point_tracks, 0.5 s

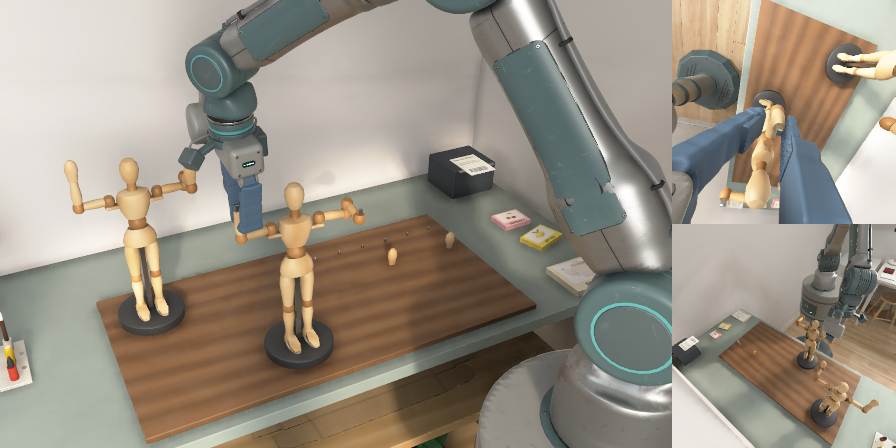R -141 -14 1101, 2 79 61, -44 -54 72, 24. Camera 844, 0 -86 -51
0: (233.1, 145.3, 1.027)
1: (246.6, 221.4, 1.085)
2: (236.3, 205.7, 1.116)

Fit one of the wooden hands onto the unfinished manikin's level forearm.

0: (243.0, 96.4, 1.031)
1: (260.1, 173.5, 1.090)
2: (249.8, 160.8, 1.120)
